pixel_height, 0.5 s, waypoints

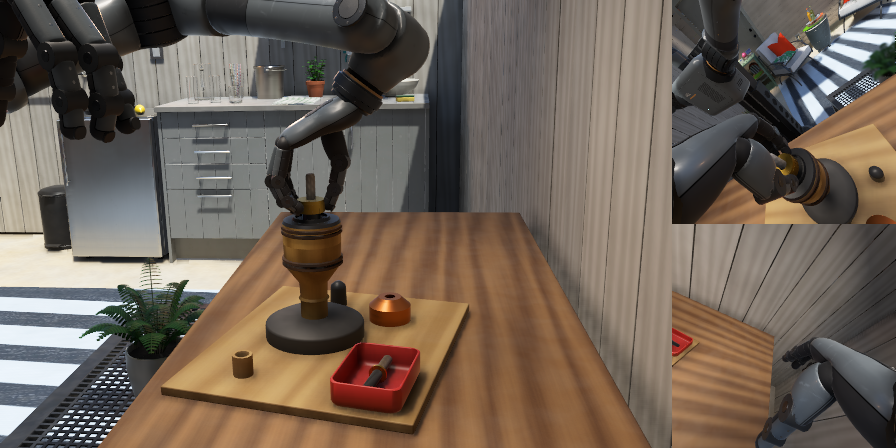R -200 47 502, 0 100 0, 89 0 -46, 96, tips 17 -13 122, 29 106 123, 6 107 125, -18 107 121. L -37 202 902, 0 100 0, 100 0 -2, 27, tips 16 -24 123, 25 -67 125, 6 -68 124, -14 -62 121. Base. Camera 398, -1 25 97, 100 2 0

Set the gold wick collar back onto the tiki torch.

R049113352500500499500 L310201194500500500503t500501500i500499500m500499500r500498500 B500500500
